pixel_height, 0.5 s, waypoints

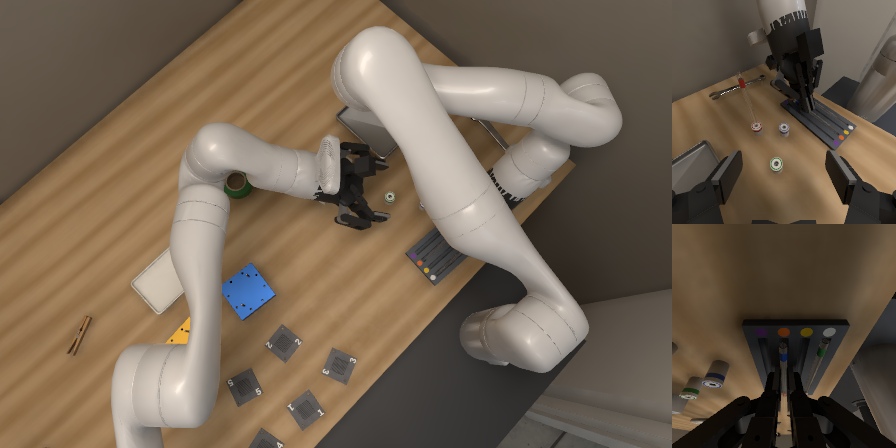R 228 914 220, -38 86 -33, 65 0 -76, 6. L 76 851 269, 82 57 1, 1 0 -100, 85. Camera 950, 0 97 24, 100 0 0

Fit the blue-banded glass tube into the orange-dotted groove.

R460225036500499500515 L380190099
